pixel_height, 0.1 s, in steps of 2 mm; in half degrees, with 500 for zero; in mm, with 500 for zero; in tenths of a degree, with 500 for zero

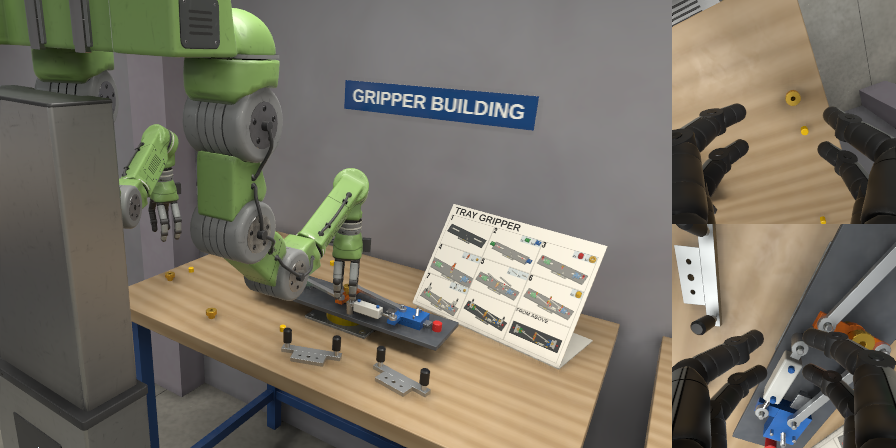R 47 563 1184, 0 100 0, 10 0 99, 33, tips 18 -25 146, 18 24 147, -18 25 147, -18 -24 147. L -459 523 1439, 0 100 0, -56 0 83, 66, tips 18 41 147, 18 -41 147, -18 -41 147, -18 41 147. Base. Camera 1534, 1 32 95, 100 -4 0

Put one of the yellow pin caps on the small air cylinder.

R332288485500468501501t500500500i500500500m500500500r500500500 L165230505500500500501t500500500i500499500m500500500r500500500 B500500500
